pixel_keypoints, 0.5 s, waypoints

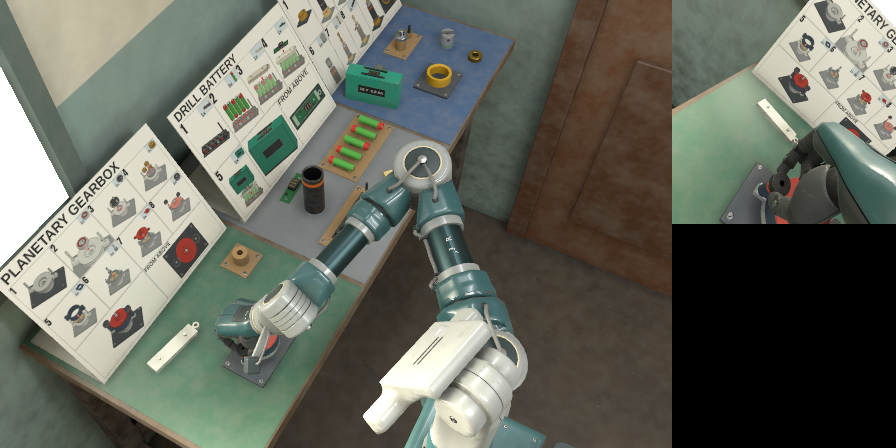R -175 231 1288, 1 59 81, -92 -30 24, 11, tips 13 28 124, 16 62 125, 6 45 63, -11 42 56, -22 42 51. Base. Camera 1265, -2 -59 -81

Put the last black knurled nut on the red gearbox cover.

R398638502407691500406677504t504518495i502485495m500500500r500500500l500500500 B500500500
